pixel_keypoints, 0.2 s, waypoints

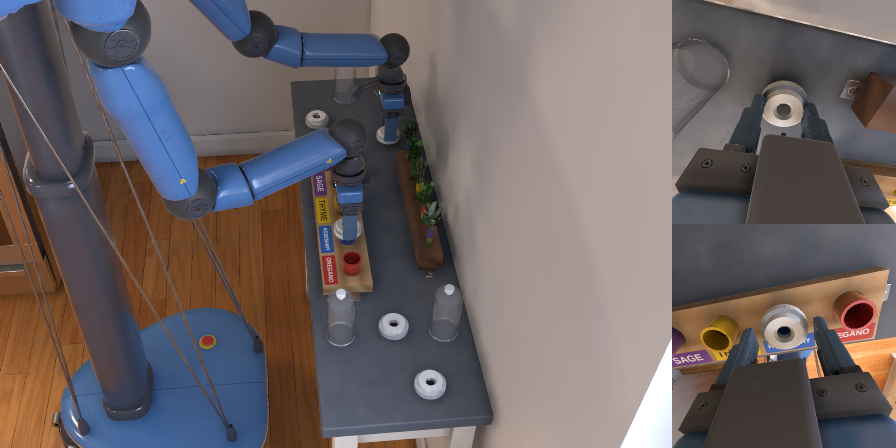R 25 -7 1735, 1 71 71, 9 71 -70, 66. L 127 -230 2019, 0 71 71, 10 70 -70, 46. Base. Camera 2147, 0 -71 -71

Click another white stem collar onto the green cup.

R514427487512470488516514487 L544289485545361488542340484 B500500500
